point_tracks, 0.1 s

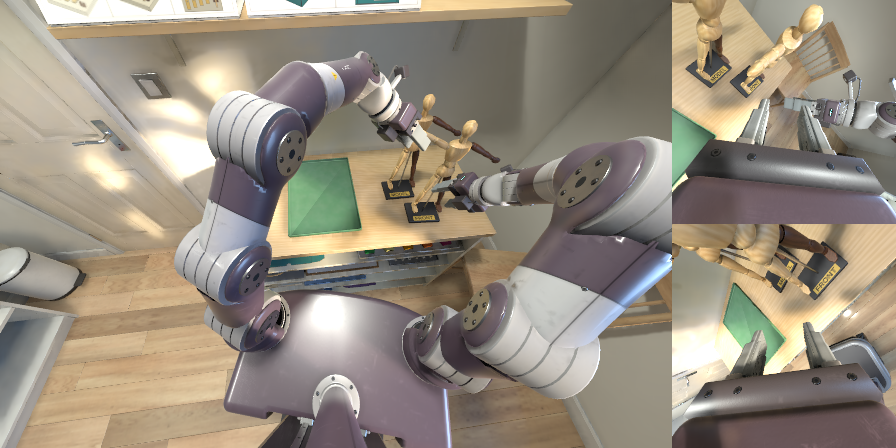R 316 -83 655, -23 -5 97, 71 68 20, 53. L 202 -206 565, 71 31 63, 51 40 -76, 41. Base. Camera 802, 0 -52 -85
0: (477.8, 191.1, 0.539)
1: (435.3, 185.8, 0.648)
2: (450.5, 203.2, 0.663)
10: (388.4, 111.5, 0.489)
11: (424.8, 142.8, 0.541)
12: (405.8, 140.0, 0.588)
base: (0.000, 0.000, 0.000)

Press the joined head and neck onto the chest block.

0: (477.0, 191.9, 0.539)
1: (434.3, 187.2, 0.648)
2: (449.8, 204.4, 0.663)
10: (365.8, 117.3, 0.488)
11: (405.3, 149.1, 0.535)
12: (386.2, 150.4, 0.584)
